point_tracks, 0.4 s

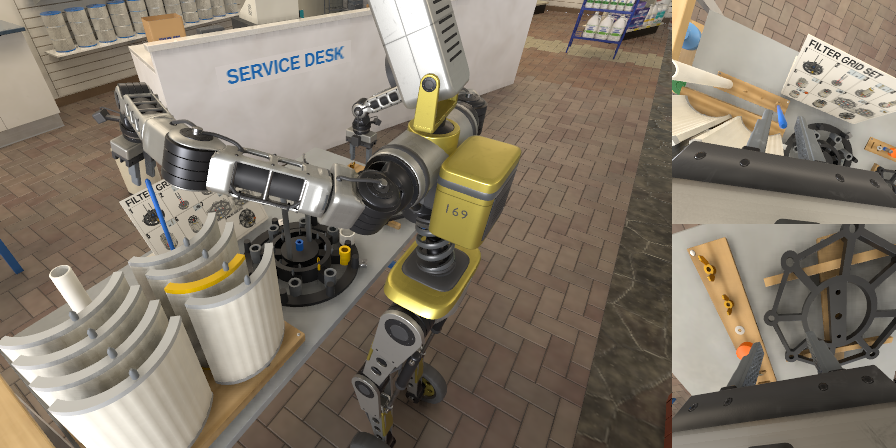R 96 -255 1517, 1 77 63, 81 37 -46, 60. L -461 -116 921, -27 65 71, 44 -57 69, 32. Base. Camera 887, 0 -77 -63
0: (360.4, 130.1, 1.442)
1: (350.8, 155.4, 1.536)
2: (367.9, 161.3, 1.499)
10: (138.1, 133.7, 0.836)
11: (150.9, 169.3, 0.940)
12: (133.8, 179.9, 0.903)
base: (0.000, 0.000, 0.000)

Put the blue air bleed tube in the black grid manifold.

0: (360.3, 130.1, 1.442)
1: (350.8, 155.4, 1.536)
2: (367.9, 161.3, 1.499)
10: (143.6, 148.3, 0.861)
11: (155.5, 181.5, 0.964)
12: (139.0, 192.3, 0.928)
